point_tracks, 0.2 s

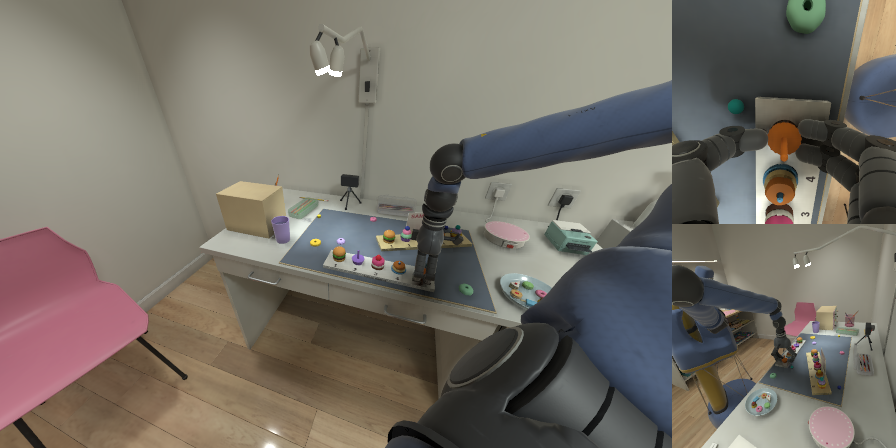R 270 156 716, 0 86 51, -31 49 -81, 31, tips 0 -29 158, 15 25 160, -15 24 160. Base. Head -37 31. Camera 534, 0 -86 -52
0: (427.6, 241.1, 0.654)
1: (419.6, 266.5, 0.737)
2: (419.6, 277.2, 0.695)
3: (0.000, -0.029, 0.158)
4: (0.015, 0.025, 0.160)
5: (-0.015, 0.024, 0.160)
base: (0.000, 0.000, 0.000)
head: (-0.650, 0.540)

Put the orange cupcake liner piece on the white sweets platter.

0: (427.5, 242.3, 0.655)
1: (419.6, 269.0, 0.732)
2: (419.6, 276.6, 0.702)
3: (0.000, -0.027, 0.158)
4: (0.015, 0.022, 0.159)
5: (-0.015, 0.023, 0.159)
head: (-0.647, 0.542)
